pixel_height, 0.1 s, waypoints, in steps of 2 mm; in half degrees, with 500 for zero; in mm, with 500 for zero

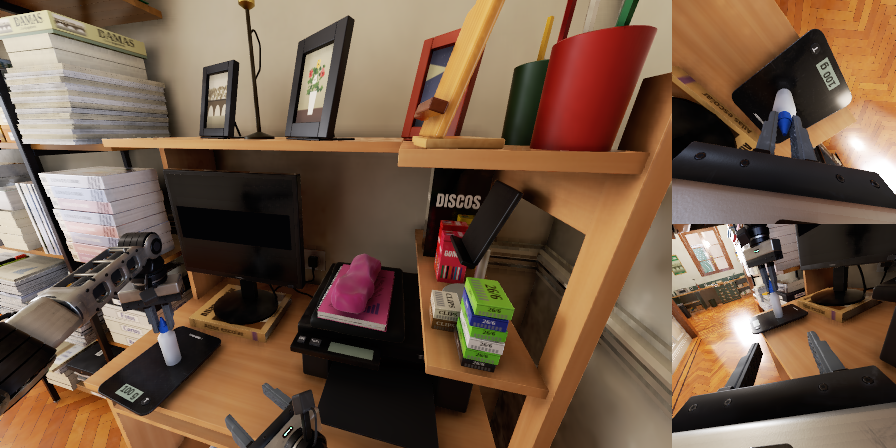R -152 463 313, -77 14 62, 62 0 78, 64. L -416 438 488, 0 100 0, -93 0 -36, 18. Camera 1316, 0 34 94, 100 0 0

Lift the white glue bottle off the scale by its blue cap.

R250405427 L163323441500500500493
